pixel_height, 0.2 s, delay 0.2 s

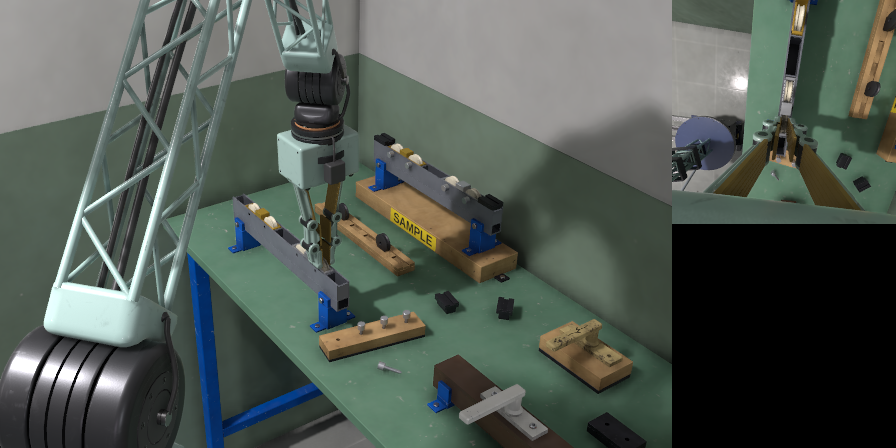R -28 857 1370, 2 100 1, 83 -2 55, 12. Base. Camera 991, 0 50 86, 100 0 0

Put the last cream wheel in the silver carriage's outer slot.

R321253131500500500513 B500500500
